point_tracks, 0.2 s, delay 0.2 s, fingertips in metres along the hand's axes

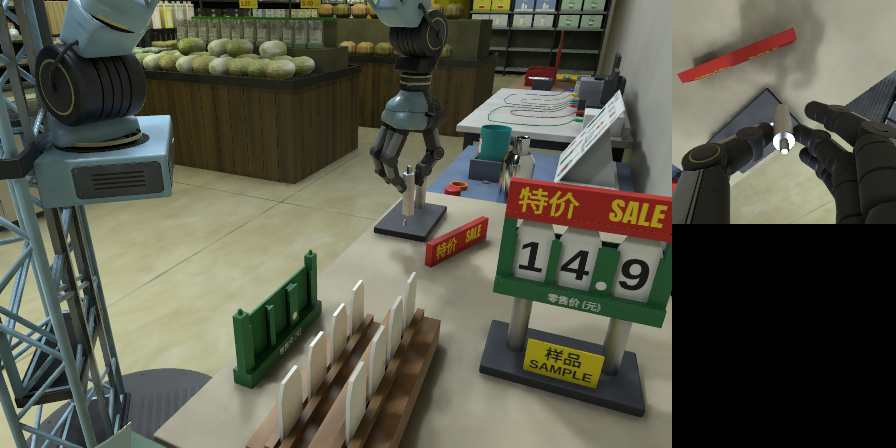R 151 -99 1010, -1 92 40, -94 13 -32, 19, tips 0 -23 176, 30 31 178, 0 19 180, -30 31 178. Camera 466, 0 -92 -40
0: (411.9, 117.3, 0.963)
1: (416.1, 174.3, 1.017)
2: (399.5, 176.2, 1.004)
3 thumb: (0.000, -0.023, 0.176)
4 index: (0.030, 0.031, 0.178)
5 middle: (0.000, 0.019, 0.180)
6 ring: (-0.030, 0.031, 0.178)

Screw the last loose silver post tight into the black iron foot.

0: (407.5, 121.6, 1.022)
1: (408.9, 175.4, 1.074)
2: (399.6, 176.8, 1.065)
3 thumb: (0.000, -0.012, 0.172)
4 index: (0.030, 0.032, 0.178)
5 middle: (0.000, 0.001, 0.173)
